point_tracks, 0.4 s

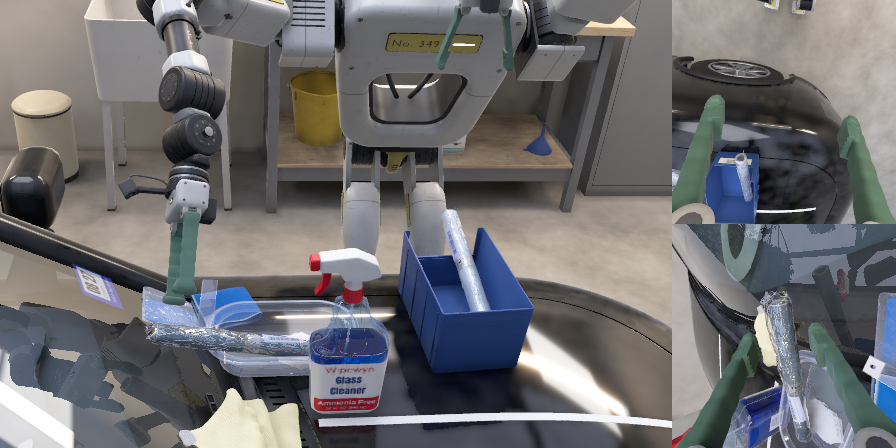R -237 99 1226, -2 94 -34, -39 31 87, 55. L 276 -320 1613, -6 84 53, 99 -1 12, 124. Camera 882, 6 -84 -53
0: (184.8, 214.4, 1.267)
1: (184.2, 282.8, 1.194)
2: (173.0, 294.4, 1.258)
10: (483.3, 2.4, 1.549)
11: (508.6, 62.8, 1.622)
12: (438.3, 61.4, 1.604)

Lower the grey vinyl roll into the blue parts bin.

0: (183.6, 232.9, 1.257)
1: (182.7, 303.3, 1.186)
2: (172.1, 313.4, 1.247)
10: (483.4, 2.5, 1.549)
11: (508.7, 62.8, 1.622)
12: (438.4, 61.4, 1.604)
